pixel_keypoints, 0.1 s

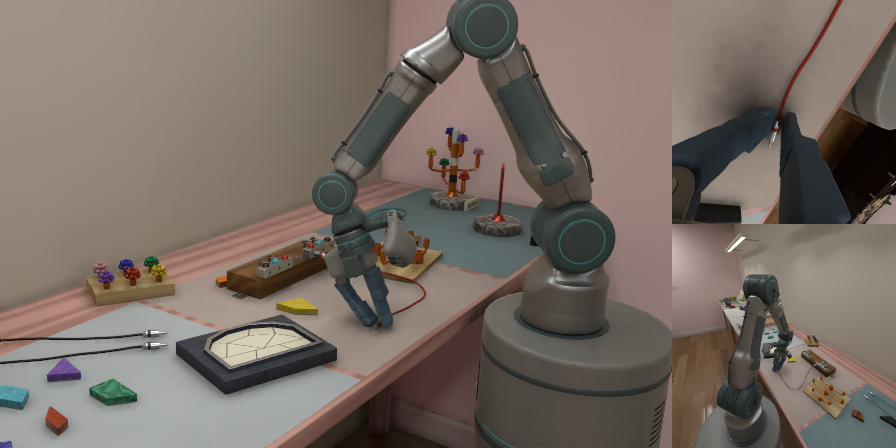R 86 173 1467, 35 93 12, 86 -26 -45, 14. Base. Camera 604, 3 -96 -29

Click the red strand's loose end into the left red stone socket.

R524553501540647500554642501 B500500500
